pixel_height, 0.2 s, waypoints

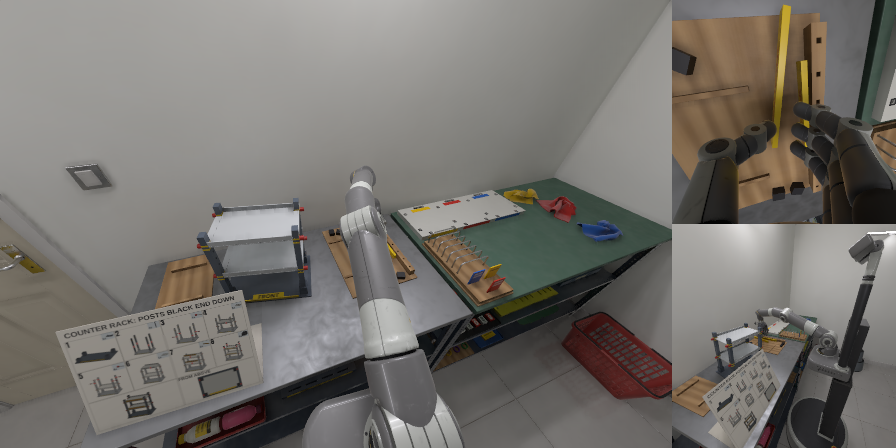R 168 711 833, 22 98 5, 96 -22 17, 19, tips 0 -22 176, 30 20 178, 0 20 178, -30 21 178. Base. Camera 805, 0 64 77, 100 0 0

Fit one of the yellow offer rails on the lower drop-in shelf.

R369229081499506500501t500500500i500500500m500500500r500500500 B500500500
